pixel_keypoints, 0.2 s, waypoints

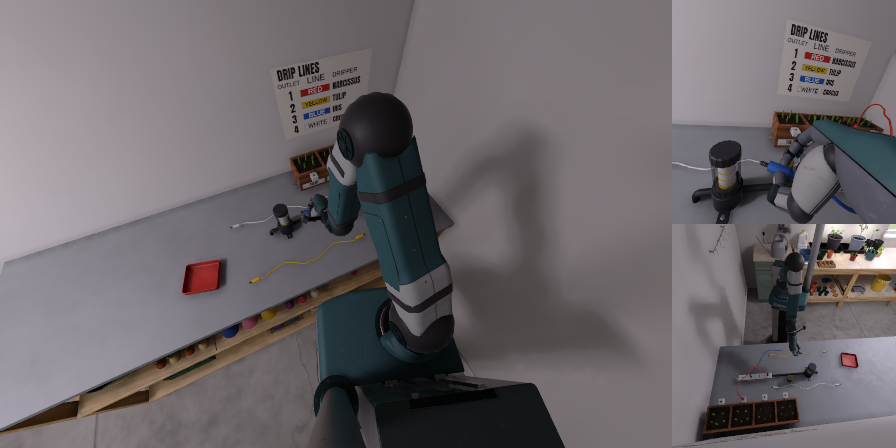R -103 -43 840, -54 32 78, 8 -90 42, 2, tips 18 33 107, 19 55 109, 6 45 63. Base. Camera 1742, 0 -52 -85

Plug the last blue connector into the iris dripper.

R487439444471463458471460452t501512493i502486491m500499500 B500500500
